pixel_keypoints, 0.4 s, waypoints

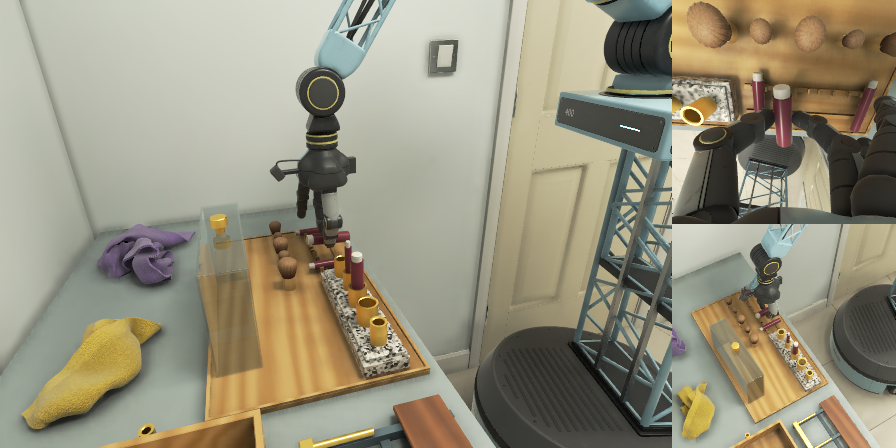R -20 16 819, 3 92 40, -27 -38 89, 20, tips 0 -24 176, 30 113 166, 0 20 178, -30 111 167. Base. Camera 417, -4 -92 -40

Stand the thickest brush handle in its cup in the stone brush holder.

R530403439510494436507487422t500504499i500498502m500496499r500499500 B500500500
